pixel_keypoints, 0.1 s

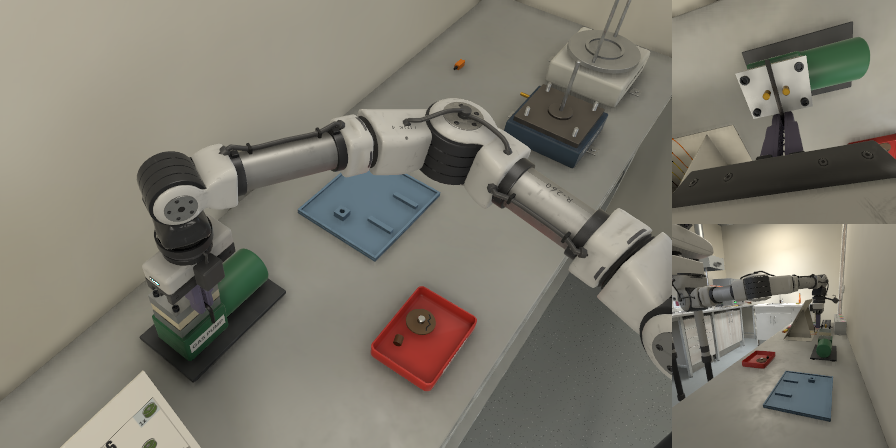R -187 107 871, -1 66 75, 62 -58 52, 4. Base. Camera 866, 3 -66 -75

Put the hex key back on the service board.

R352530497360618499371605496 B500500500
